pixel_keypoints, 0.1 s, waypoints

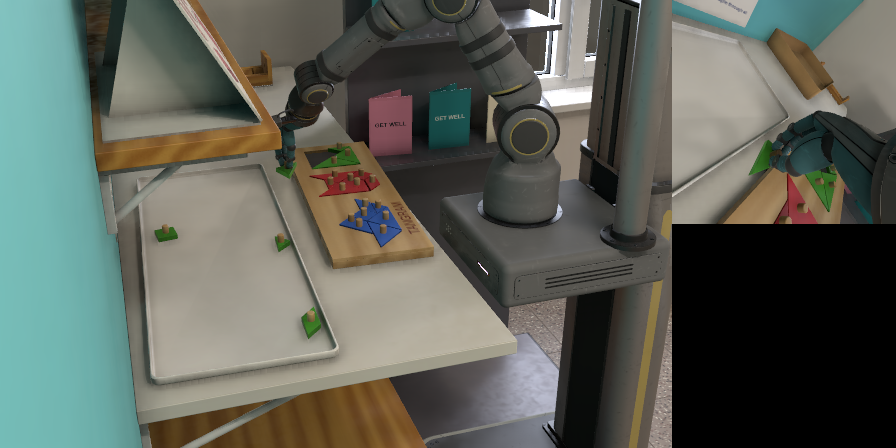R -97 -125 1753, 3 90 44, -48 -37 79, 6, tips 13 31 105, 21 49 105, 5 50 105. Base. Camera 736, -3 -90 -44

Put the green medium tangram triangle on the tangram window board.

R463298548467383548464378546t500503499i500499500m500500499 B500499500
